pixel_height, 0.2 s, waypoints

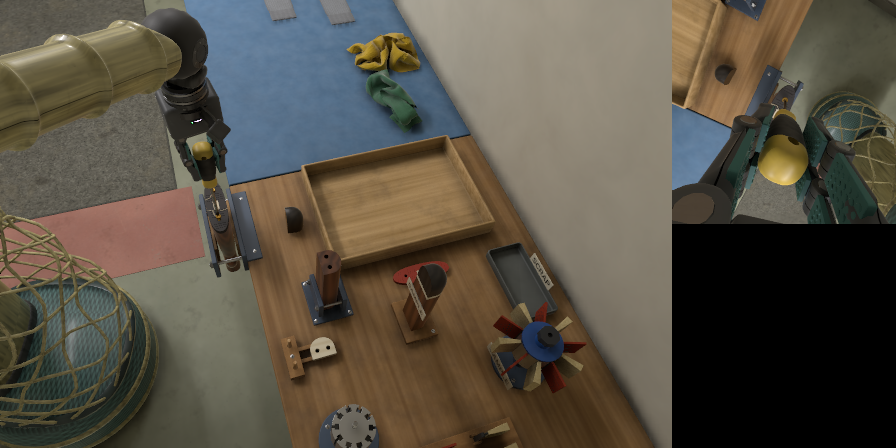R -189 669 541, 0 100 0, -89 0 -46, 31. Base. Camera 983, 4 85 53, 100 -5 0

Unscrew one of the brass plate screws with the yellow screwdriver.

R204162305500464500470
